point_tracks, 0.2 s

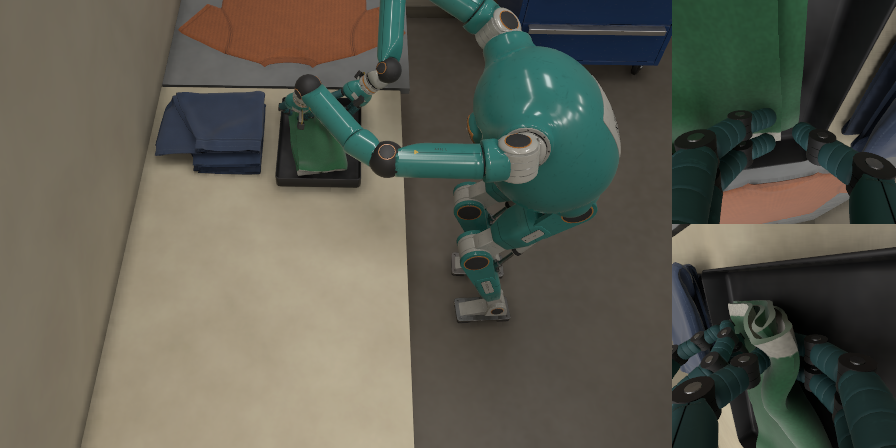R -15 -332 2211, -69 41 60, 72 41 56, 6, tips 0 -17 146, 12 6 147, -12 6 148. L -121 -329 2207, -20 14 97, -98 -9 -19, 13, tips 0 16 146, 12 -14 147, -12 -14 147. Base. Camera 1651, 0 -58 -81
0: (358.6, 90.4, 2.139)
1: (326.6, 109.1, 2.203)
2: (333.1, 113.4, 2.218)
3: (0.000, -0.017, 0.146)
4: (0.012, 0.006, 0.147)
5: (-0.012, 0.006, 0.148)
10: (300.5, 99.8, 2.091)
11: (288.8, 111.4, 2.204)
12: (299.7, 112.7, 2.210)
13: (0.000, 0.016, 0.146)
14: (0.012, -0.014, 0.147)
15: (-0.012, -0.014, 0.147)
base: (0.000, 0.000, 0.000)

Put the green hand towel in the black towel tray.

0: (356.5, 89.2, 2.135)
1: (327.1, 109.8, 2.205)
2: (332.3, 112.9, 2.216)
3: (0.000, -0.004, 0.142)
4: (0.012, -0.003, 0.143)
5: (-0.012, -0.004, 0.143)
10: (300.5, 100.2, 2.092)
11: (288.8, 111.8, 2.205)
12: (299.7, 113.1, 2.211)
